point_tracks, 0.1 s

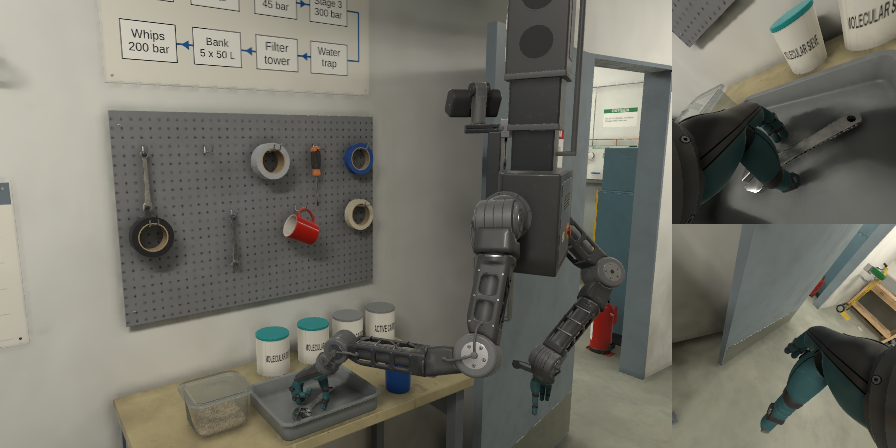R 659 590 1617, -4 99 14, 46 -11 88, 96, tips 15 -12 123, 21 106 124, 4 106 125, -13 107 122. L -68 504 1397, 2 98 19, 89 7 -45, 60, tips 15 -9 124, 24 -84 125, 6 -84 125, -10 -40 66. Base. Camera 1601, -1 -99 -16
0: (539.4, 368.1, 1.600)
1: (533.8, 410.5, 1.566)
2: (537.4, 395.3, 1.669)
3: (0.015, -0.012, 0.123)
4: (0.021, 0.106, 0.124)
5: (0.004, 0.106, 0.125)
6: (-0.013, 0.107, 0.122)
10: (309.6, 361.7, 1.374)
11: (323.5, 404.2, 1.378)
12: (299.0, 397.7, 1.415)
13: (0.015, -0.009, 0.124)
14: (0.024, -0.084, 0.125)
15: (0.006, -0.084, 0.125)
16: (-0.010, -0.040, 0.066)
base: (0.000, 0.000, 0.000)

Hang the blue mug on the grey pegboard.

0: (539.5, 368.1, 1.600)
1: (533.8, 410.5, 1.566)
2: (537.4, 395.3, 1.669)
10: (309.5, 357.6, 1.372)
11: (323.4, 400.2, 1.377)
12: (298.9, 393.8, 1.413)
13: (0.015, -0.010, 0.124)
16: (-0.010, -0.041, 0.065)
